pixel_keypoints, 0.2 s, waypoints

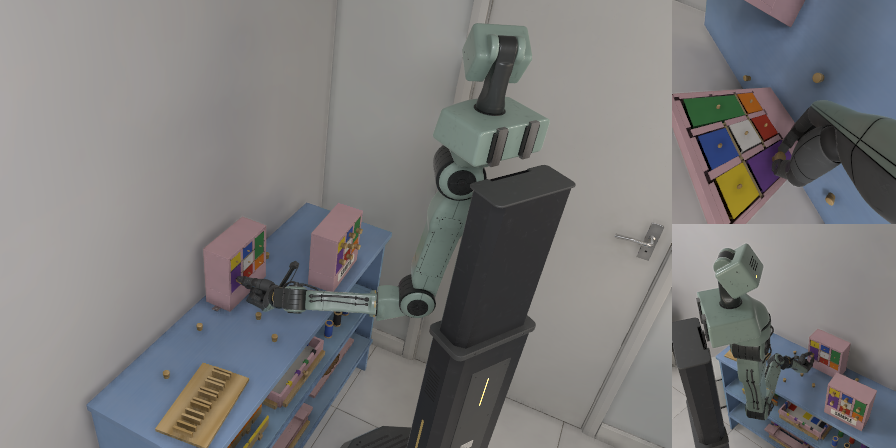R -291 184 1912, -89 -31 34, 16 48 86, 4, tips 20 40 148, 21 71 150, 8 54 76, -14 52 67. Base. Camera 1375, 8 -82 -57

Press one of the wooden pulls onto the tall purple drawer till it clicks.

R439605501405584503408586499t502513496i502487496m500500500r500499501 B500500500
